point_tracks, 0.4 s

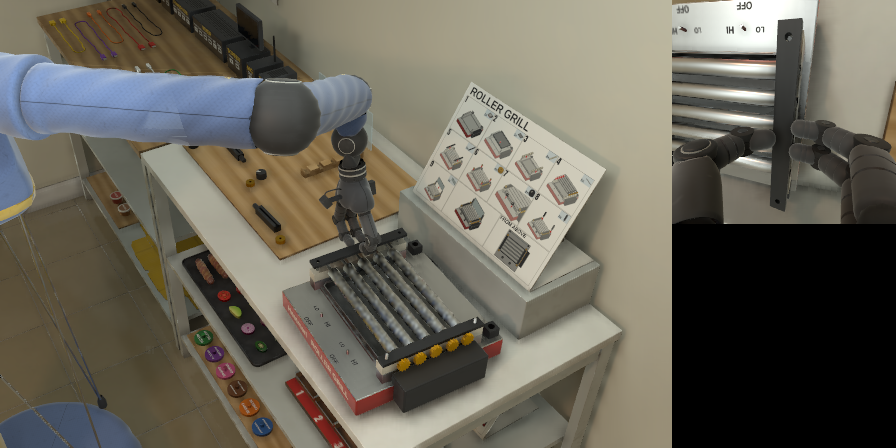R 54 52 1761, 10 87 48, -46 -38 80, 16, tips 0 -21 159, 15 17 160, -15 17 159. Base. Camera 2160, 0 -78 -63
0: (354.4, 199.0, 1.704)
1: (362.9, 249.5, 1.746)
2: (355.2, 243.0, 1.775)
3: (0.000, -0.021, 0.159)
4: (0.015, 0.017, 0.160)
5: (-0.015, 0.017, 0.159)
base: (0.000, 0.000, 0.000)

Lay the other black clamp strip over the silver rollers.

0: (354.1, 199.7, 1.705)
1: (361.1, 248.8, 1.753)
2: (356.5, 244.9, 1.771)
3: (0.000, -0.015, 0.155)
4: (0.015, 0.014, 0.159)
5: (-0.015, 0.014, 0.159)
